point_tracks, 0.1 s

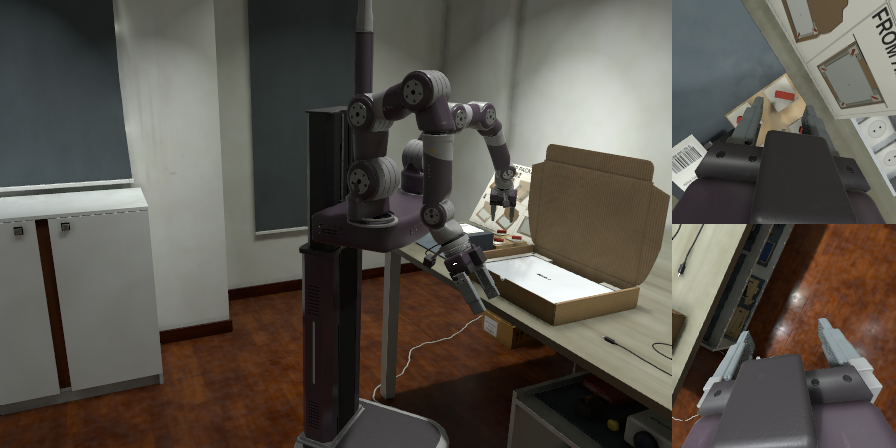R 336 172 1238, 47 88 -7, -53 22 -82, 93. L 646 -26 2133, 14 77 62, 94 10 -34, 57. Base. Camera 662, 1 -96 -27
0: (458.3, 252.0, 1.246)
1: (491.5, 291.0, 1.284)
2: (476.1, 307.8, 1.191)
10: (502.8, 191.5, 2.058)
11: (511.6, 217.3, 2.120)
12: (491.1, 215.4, 2.145)
base: (0.000, 0.000, 0.000)

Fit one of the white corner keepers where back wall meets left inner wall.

0: (458.1, 252.3, 1.245)
1: (491.3, 291.3, 1.284)
2: (475.9, 308.1, 1.191)
10: (503.1, 191.4, 2.059)
11: (511.9, 217.3, 2.120)
12: (491.4, 215.4, 2.146)
